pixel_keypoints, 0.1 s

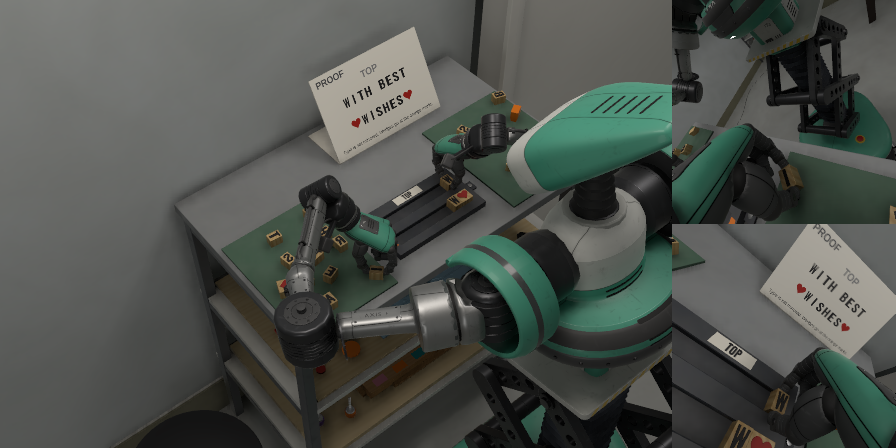R 241 -97 1991, 5 67 74, -61 -57 55, 13, tips 16 26 124, 15 64 125, 7 45 63, -10 42 56, -22 42 51. L 81 90 1836, 4 66 75, -99 -6 11, 12, tips 15 -27 124, 15 -65 125, 7 -43 72, -10 -41 64, -21 -39 58. Base. Camera 2315, -5 -66 -75

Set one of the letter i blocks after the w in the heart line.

R612370500613434502607427498t501515496i502485495m500500500r500500500l500500500 L539507500534565500544567500t501485496i502515496m500500497r500500496l501499496 B500500500
